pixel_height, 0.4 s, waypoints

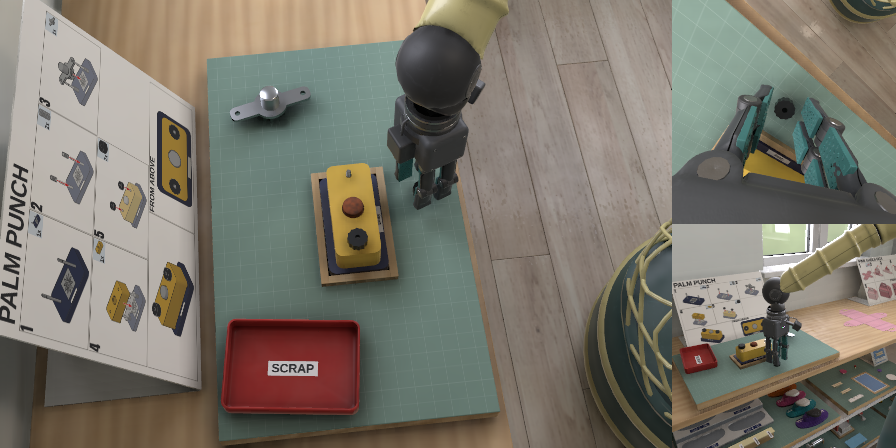R 90 897 518, 0 100 0, 46 0 -89, 36. Camera 964, -2 89 45, 100 3 0

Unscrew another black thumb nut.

R418159134500529500506
